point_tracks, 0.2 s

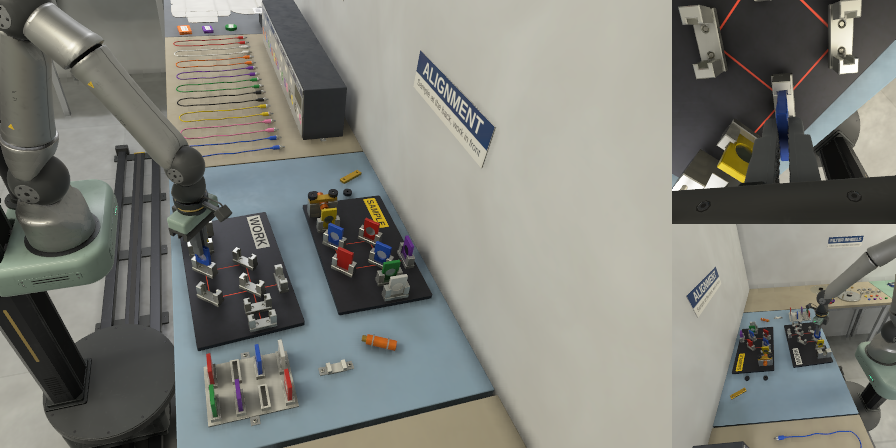R -305 53 1066, -5 74 67, -43 59 -68, 7. Base. Camera 869, 7 -74 -67
0: (191.6, 205.6, 0.985)
1: (203.3, 242.8, 1.075)
2: (195.9, 250.2, 1.056)
base: (0.000, 0.000, 0.000)

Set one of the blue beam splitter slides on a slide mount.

0: (191.9, 207.4, 0.989)
1: (202.7, 245.3, 1.076)
2: (197.1, 250.8, 1.062)
